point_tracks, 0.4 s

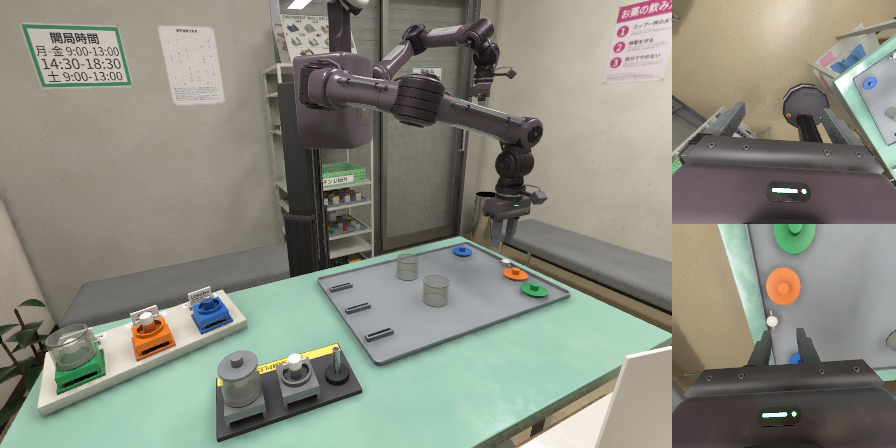R 449 45 871, 4 93 35, -93 16 -32, 35. L 526 -385 1181, 5 94 35, -38 34 -86, 110. Base. Camera 452, -5 -94 -35
0: (507.8, 197.0, 0.828)
1: (509.1, 238.0, 0.879)
2: (493.3, 241.6, 0.862)
10: (482.3, 82.2, 1.139)
11: (478.8, 118.9, 1.125)
12: (478.5, 116.8, 1.237)
base: (0.000, 0.000, 0.000)

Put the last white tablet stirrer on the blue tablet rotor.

0: (514.2, 196.7, 0.837)
1: (515.5, 237.3, 0.887)
2: (500.0, 241.0, 0.870)
10: (482.2, 82.1, 1.139)
11: (478.7, 118.9, 1.125)
12: (478.4, 116.8, 1.237)
